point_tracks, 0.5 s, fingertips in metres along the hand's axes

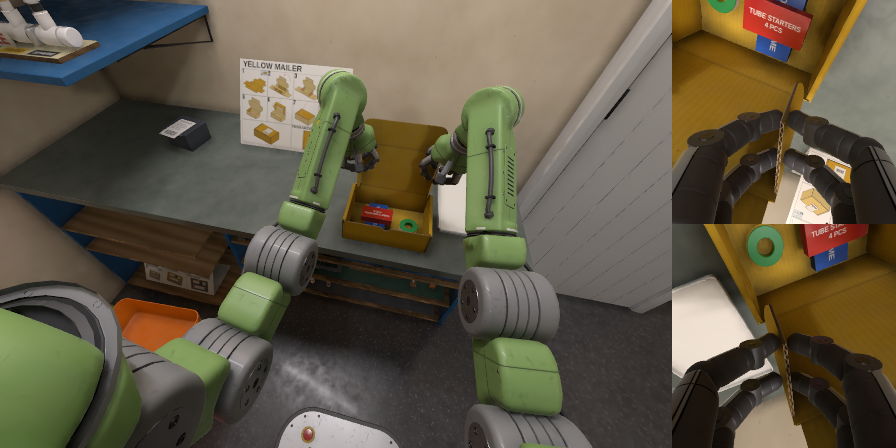R 254 -130 709, -2 22 98, -86 -50 9, 5, tips 19 -10 147, 18 10 146, -18 11 146, -18 -10 146. L 66 -162 736, 22 27 94, -97 18 18, 1, tips 18 9 145, 18 -7 145, -18 -9 145, -18 7 145. Base. Head 14 50. Camera 1457, 0 -64 -77
0: (456.0, 149.5, 0.592)
1: (439.4, 174.4, 0.708)
2: (430.6, 169.6, 0.710)
3 thumb: (0.019, -0.010, 0.147)
4 index: (0.018, 0.010, 0.146)
5 middle: (-0.018, 0.011, 0.146)
6 ring: (-0.018, -0.010, 0.146)
10: (352.4, 136.1, 0.624)
11: (356.1, 162.3, 0.738)
12: (363.8, 160.6, 0.735)
13 thumb: (0.018, 0.009, 0.145)
14 index: (0.018, -0.007, 0.145)
15 middle: (-0.018, -0.009, 0.145)
16 ring: (-0.018, 0.007, 0.145)
base: (0.000, 0.000, 0.000)
head: (0.243, 0.871)

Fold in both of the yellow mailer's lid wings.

0: (450.1, 146.7, 0.596)
1: (434.7, 173.7, 0.711)
2: (427.3, 167.4, 0.715)
3 thumb: (0.019, -0.009, 0.147)
4 index: (0.018, 0.011, 0.146)
6 ring: (-0.018, -0.011, 0.147)
10: (357.8, 135.1, 0.625)
11: (360.1, 162.8, 0.738)
12: (367.1, 159.7, 0.737)
13 thumb: (0.018, 0.004, 0.142)
14 index: (0.018, -0.003, 0.142)
15 middle: (-0.018, 0.002, 0.140)
16 ring: (-0.018, 0.001, 0.142)
head: (0.241, 0.870)
